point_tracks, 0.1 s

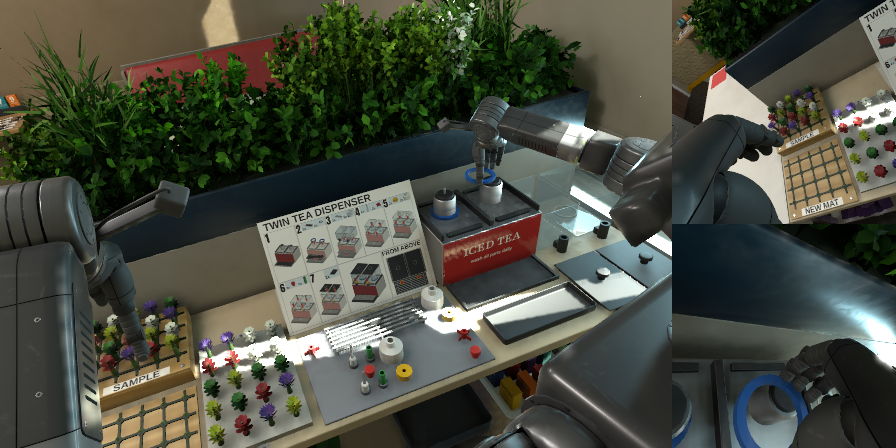R 382 -136 1181, 13 82 56, 31 -57 76, 69, tips 15 6 124, 21 90 125, 4 90 125, -12 84 122, -27 84 111. L -241 110 527, 13 82 56, 51 43 -74, 96, tips 15 12 123, 21 -106 124, 4 -106 125, -13 -107 122, -28 -104 102. Base. Camera 1670, -13 -82 -56
0: (482.4, 129.0, 1.113)
1: (478.8, 179.9, 1.147)
2: (480.8, 163.5, 1.215)
3: (0.015, 0.006, 0.124)
4: (0.021, 0.090, 0.125)
5: (0.004, 0.090, 0.125)
6: (-0.012, 0.084, 0.122)
7: (-0.027, 0.084, 0.111)
10: (85.5, 235.3, 0.460)
11: (139.6, 348.3, 0.484)
12: (123.0, 289.8, 0.571)
13: (0.015, 0.012, 0.123)
14: (0.021, -0.106, 0.124)
15: (0.004, -0.106, 0.125)
16: (-0.013, -0.107, 0.122)
17: (-0.028, -0.104, 0.102)
base: (0.000, 0.000, 0.000)

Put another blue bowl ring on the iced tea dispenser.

0: (491.3, 123.7, 1.140)
1: (486.7, 172.2, 1.180)
2: (489.8, 159.1, 1.236)
3: (0.016, 0.028, 0.123)
4: (0.020, 0.077, 0.125)
5: (0.004, 0.083, 0.124)
7: (-0.027, 0.086, 0.109)
10: (85.6, 235.2, 0.460)
11: (139.8, 348.2, 0.484)
12: (123.2, 289.7, 0.571)
